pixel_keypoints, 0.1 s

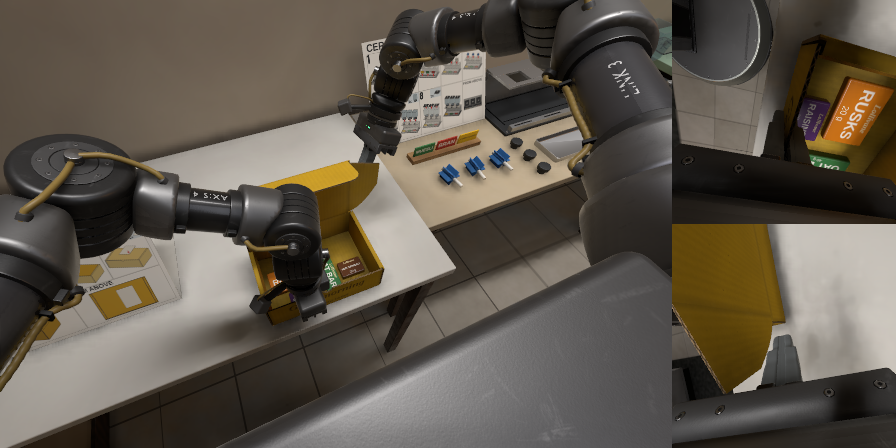R 58 -114 726, -29 80 52, -38 -59 71, 0. L -58 170 667, 0 58 81, -39 -75 54, 3. Base. Camera 677, 0 -58 -81

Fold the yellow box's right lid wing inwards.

R545350497527428498523422498 L466583499469615497472625502 B500500500
